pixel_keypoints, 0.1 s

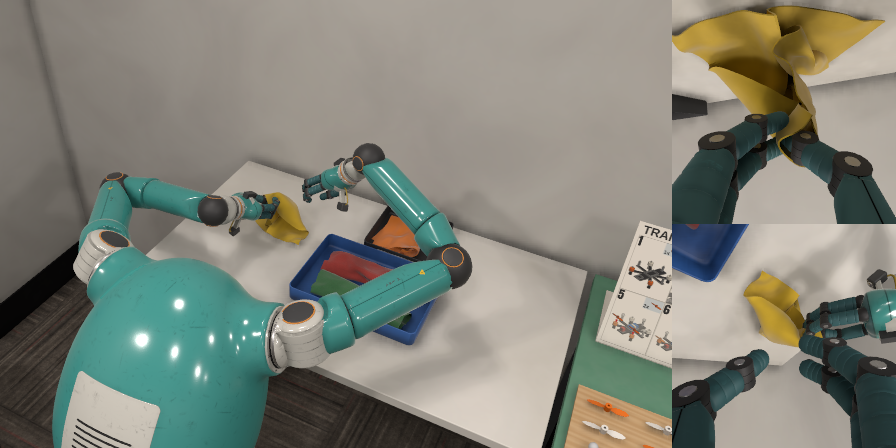R -47 -72 1609, -51 30 81, -85 -7 -52, 24, tips 0 -21 146, 12 20 147, -12 20 147. L -174 -57 1720, 49 -11 86, -76 -55 36, 0, tips 0 4 146, 12 -4 148, -12 -4 147. Base. Camera 1163, 5 -77 -64

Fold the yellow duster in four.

R506433499490458501471455498t500500500i500500500m500500500 L405465497431457496436464496t500473482i500524487m500521488 B500500500
